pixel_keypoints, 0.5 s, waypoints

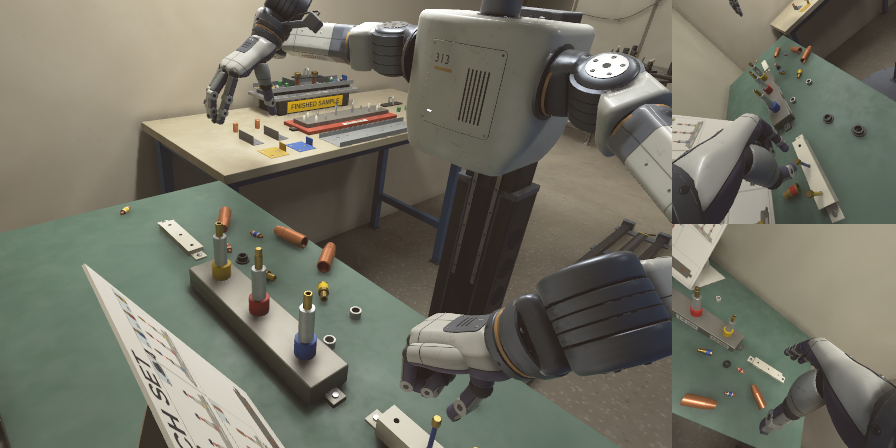R -171 -211 863, -7 88 48, -75 27 -60, 96, tips 15 -12 123, 21 106 124, 4 106 125, -13 107 122, -28 104 102. L 112 185 483, -8 87 49, 67 41 -62, 10, tips 15 -29 125, 15 -65 126, 6 -44 74, -10 -40 66, -21 -39 60. Base. Camera 502, 7 -88 -48

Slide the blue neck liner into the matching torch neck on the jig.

R409234500t500500500i500500500m500500500r500500500l500500500 L622663539608797534590775528t500500500i500500500m500500500r500500500l500500499 B500500500
